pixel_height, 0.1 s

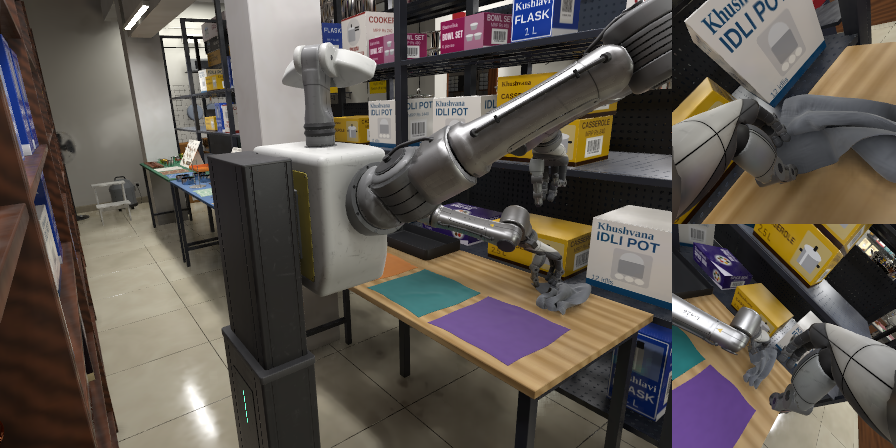R 487 257 1009, 0 100 0, 68 0 73, 49, tips 13 18 134, 26 84 135, 7 83 135, -11 43 72. L 618 580 1220, 0 100 0, -98 0 -19, 37, tips 14 -24 134, 24 -78 135, 7 -77 135, -11 -78 131. Base. Camera 597, -2 28 96, 100 6 0

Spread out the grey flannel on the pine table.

R542197340500500500501t500500500i500500500r500500501 L544282013500500500500t500499500i501501500m499499500r500501500 B500500500
